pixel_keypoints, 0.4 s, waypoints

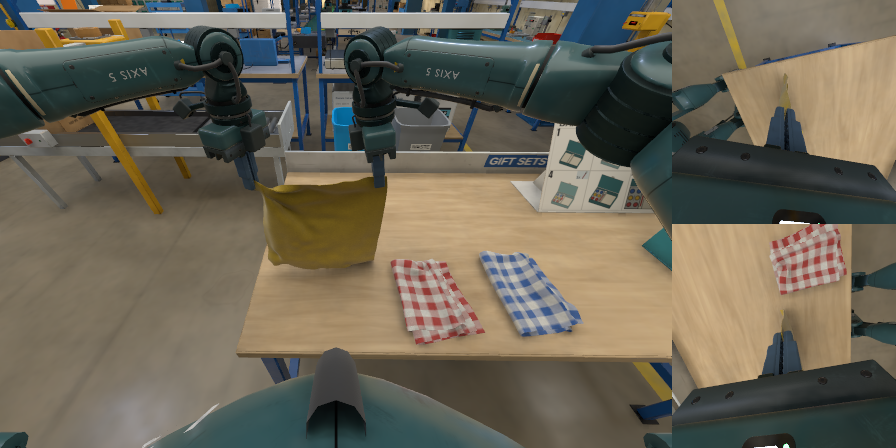R 85 -88 496, 17 71 68, 4 69 -73, 2. L -166 -82 489, 1 73 68, 43 -62 66, 3. Base. Head 0 43. Camera 556, 0 -73 -68

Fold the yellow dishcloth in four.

R539381490542462487543469495 L397381489417465486412472494 B500500500 E500500
